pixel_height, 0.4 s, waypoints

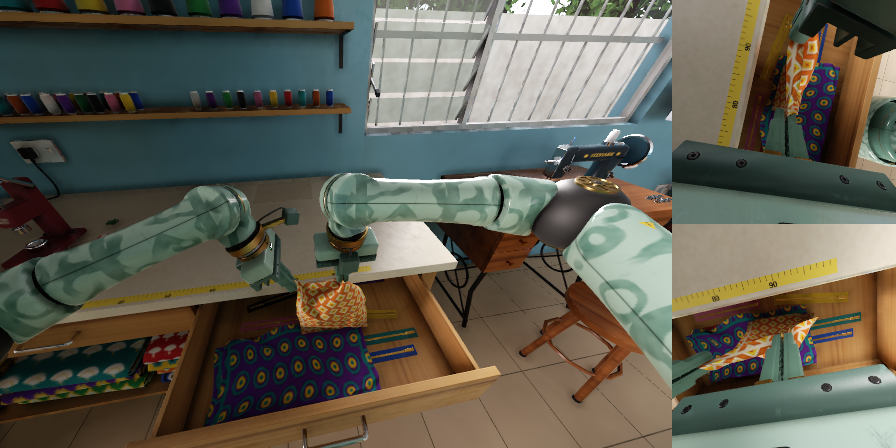R 13 368 331, -4 98 18, 98 0 18, 2. L -93 369 309, 42 90 9, 18 1 -98, 2. Base. Head -10 35. Camera 587, 0 57 82, 100 0 0

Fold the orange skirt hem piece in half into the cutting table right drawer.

R345289216500500499501 L291300214500500500498 B500500500 E499500
